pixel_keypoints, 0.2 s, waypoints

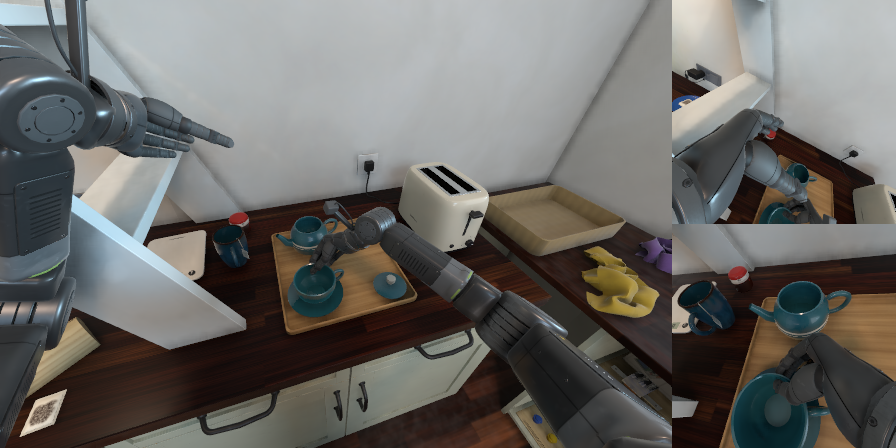R -60 114 676, -60 78 16, -17 -32 93, 7, tips 15 33 124, 20 55 125, 4 55 125, -13 51 122, -27 75 109. L -207 -138 401, 55 4 83, 78 32 -54, 96, tips 15 12 123, 21 -106 124, 4 -106 125, -13 -107 122, -28 -104 102. Base. Head -4 38. Camera 561, 0 -78 -62

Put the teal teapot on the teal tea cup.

R504495469477556452475543489t500485500i500515500m500513500r500520501l500511500 L270319499389376499352361499
